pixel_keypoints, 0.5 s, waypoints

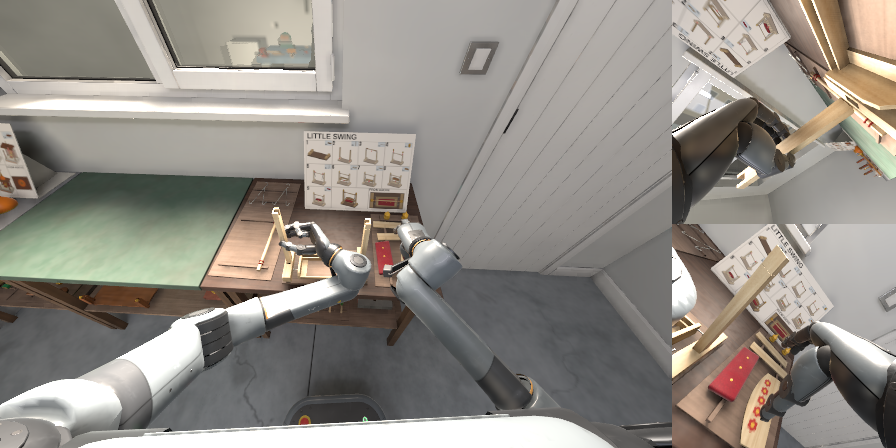R 195 68 645, 16 44 89, -7 -89 45, 94, tips 17 -8 123, 29 102 125, 6 102 125, -13 40 66. L -145 42 645, -100 -4 -3, -1 74 -67, 17, tips 15 -29 123, 25 -62 124, 6 -62 125, -14 -43 56. Base. Camera 1417, 0 -67 -74

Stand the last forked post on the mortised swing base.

R572508500571560503562509497t500500501i500499500m500500500r500500500 L489525504448527512449518496t501485495i499507498m500508497r500500500 B500500500
